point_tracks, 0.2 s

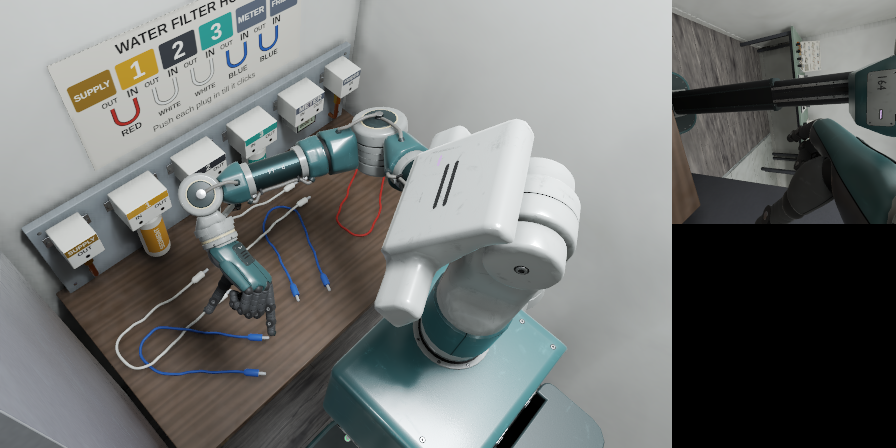R -163 162 885, -23 93 27, 94 29 -17, 72, tips 15 -12 123, 15 105 124, 6 43 74, -10 40 66, -22 39 60. Base. Camera 1916, 9 -55 -83
0: (253.1, 253.5, 0.852)
1: (215.6, 309.2, 0.893)
2: (264.3, 326.2, 0.877)
3: (0.015, -0.012, 0.123)
4: (0.015, 0.105, 0.124)
5: (0.006, 0.043, 0.074)
6: (-0.010, 0.040, 0.066)
7: (-0.022, 0.039, 0.060)
base: (0.000, 0.000, 0.000)

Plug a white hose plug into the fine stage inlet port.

0: (259.5, 254.1, 0.854)
1: (233.9, 309.4, 0.912)
2: (283.0, 319.8, 0.895)
4: (0.016, 0.106, 0.124)
7: (-0.021, 0.039, 0.060)
